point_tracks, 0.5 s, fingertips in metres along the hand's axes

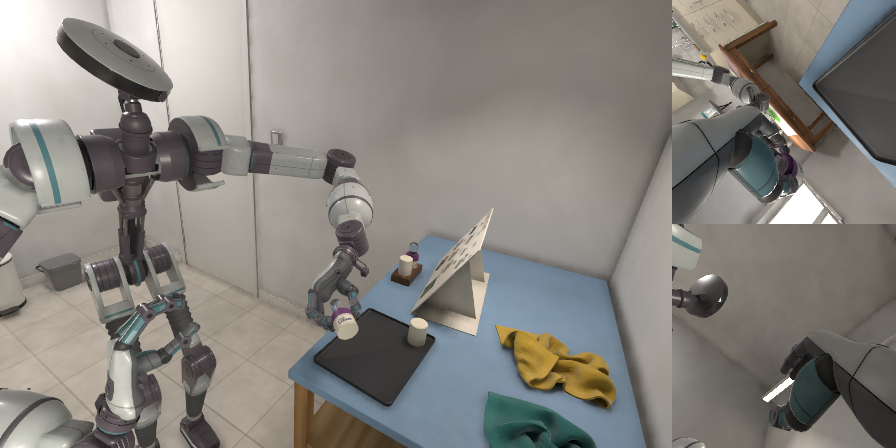R -292 176 640, 66 -54 53, -17 -79 -59, 59, tips 21 18 153, 30 97 155, 6 98 155. L 11 209 767, 30 48 -83, 92 -39 10, 38, tips 23 -27 153, 30 -85 154, 6 -87 154. Camera 640, 5 -93 -37
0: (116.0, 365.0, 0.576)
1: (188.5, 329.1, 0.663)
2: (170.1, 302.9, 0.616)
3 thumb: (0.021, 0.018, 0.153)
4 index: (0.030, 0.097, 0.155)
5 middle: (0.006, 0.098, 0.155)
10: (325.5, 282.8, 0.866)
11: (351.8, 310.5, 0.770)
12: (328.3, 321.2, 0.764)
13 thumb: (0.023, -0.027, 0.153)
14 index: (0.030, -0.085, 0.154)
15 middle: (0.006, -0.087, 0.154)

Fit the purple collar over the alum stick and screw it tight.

0: (116.1, 364.9, 0.576)
1: (188.6, 329.0, 0.663)
2: (170.2, 302.8, 0.616)
10: (325.4, 279.0, 0.830)
11: (357.2, 319.8, 0.795)
12: (347.5, 322.3, 0.759)
13 thumb: (0.025, -0.066, 0.140)
14 index: (0.029, -0.062, 0.147)
15 middle: (0.007, -0.072, 0.148)
